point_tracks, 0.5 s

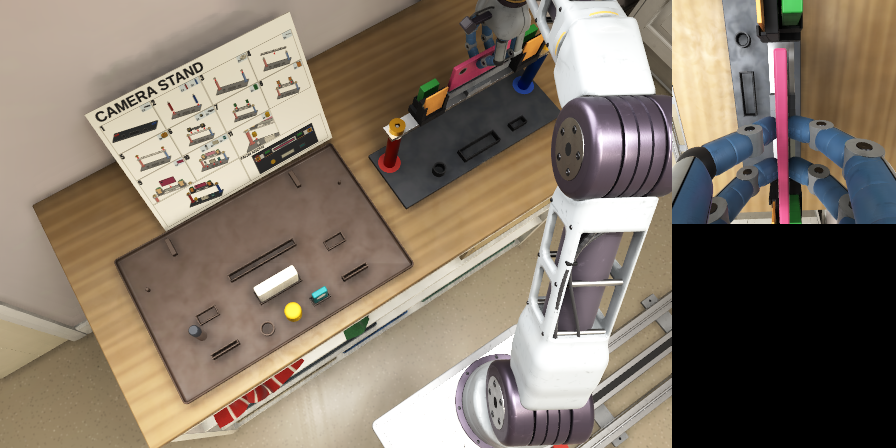R 278 -316 1005, -1 34 94, -53 -80 28, 2, tips 18 -10 146, 18 8 146, -18 8 146, -18 -10 146. Camera 1097, 0 -34 -94
0: (505.2, 6.1, 0.892)
1: (488.8, 56.7, 1.001)
2: (481.5, 48.2, 1.008)
3: (0.018, -0.010, 0.146)
4: (0.018, 0.008, 0.146)
5: (-0.018, 0.008, 0.146)
6: (-0.018, -0.010, 0.146)

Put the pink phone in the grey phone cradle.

0: (504.4, 8.0, 0.896)
1: (487.8, 57.8, 1.006)
2: (481.3, 50.1, 1.012)
3: (0.018, 0.009, 0.136)
4: (0.018, -0.019, 0.131)
5: (-0.018, -0.020, 0.130)
6: (-0.018, 0.017, 0.130)
